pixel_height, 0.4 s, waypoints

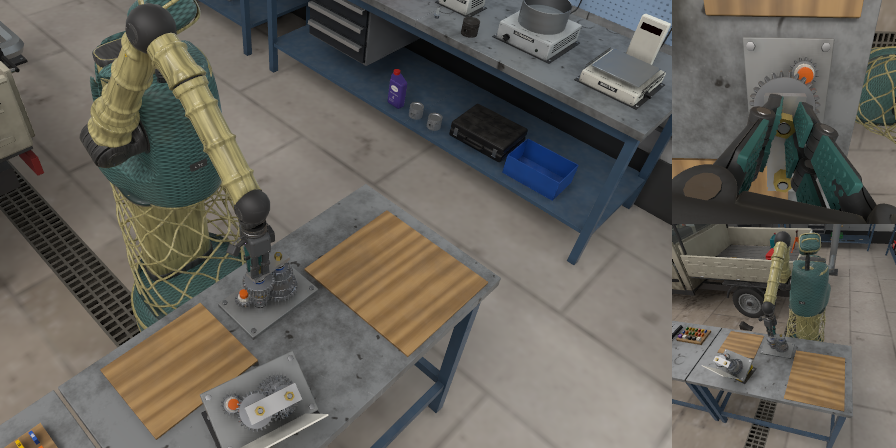R -151 1275 1050, 1 100 0, -48 1 88, 15. Base. Camera 1455, 3 72 69, 100 -5 0

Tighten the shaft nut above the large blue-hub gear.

R257266180500499500515 B500500500
